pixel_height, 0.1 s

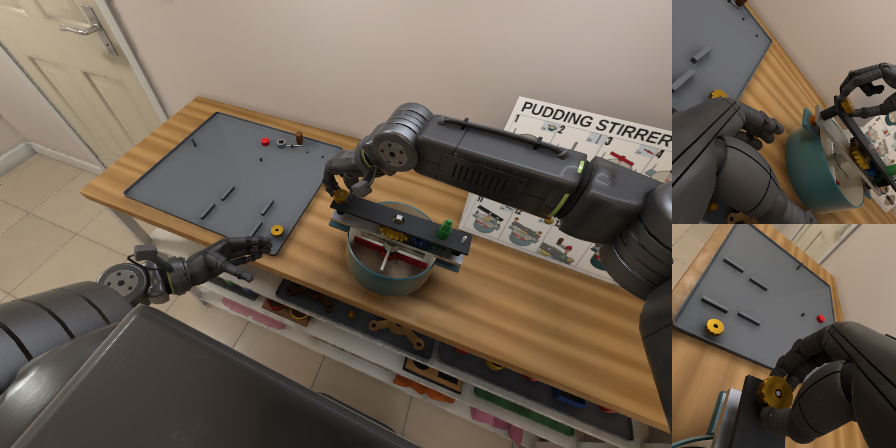R 12 430 381, 0 100 -1, -74 1 67, 19, tips 12 24 104, 20 56 105, 5 55 104, -8 34 53, -18 33 49. L -140 462 260, 99 3 -12, -10 -36 -93, 81, tips 13 10 103, 18 -89 104, 3 -90 105, -11 -90 102, -24 -88 86. Base. Camera 588, 0 81 59, 100 0 0

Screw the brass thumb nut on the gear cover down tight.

R341194158500540500484t503526489i498486495m500489495r500500499l501500499 L256257126 B500500500
